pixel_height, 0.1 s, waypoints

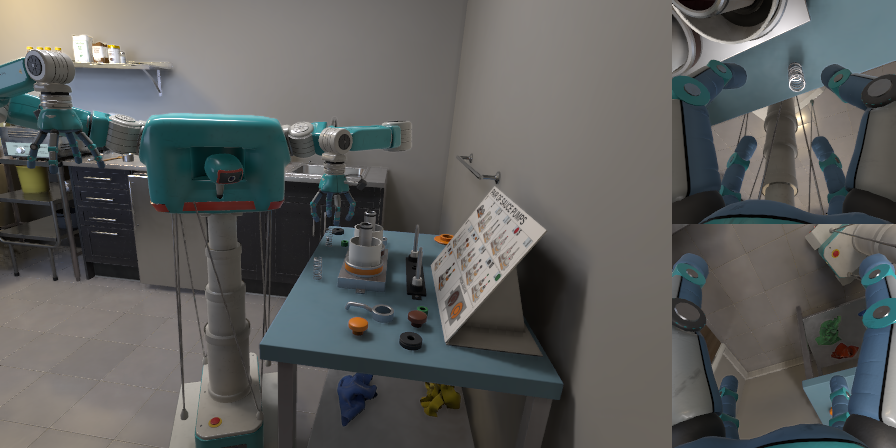R -632 161 926, 0 100 0, 97 0 24, 126, tips 0 -73 123, 72 0 123, 0 72 123, -72 0 123. L 3 309 1067, 0 100 0, 23 0 -97, 74, tips 0 44 123, 44 0 123, 0 -44 123, -44 0 123. Base. Camera 500, 1 29 96, 100 -4 0

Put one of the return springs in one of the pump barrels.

R066163338500500500500 L321229151500501500501t500500500i501500500m500499500r499500500 B501500500
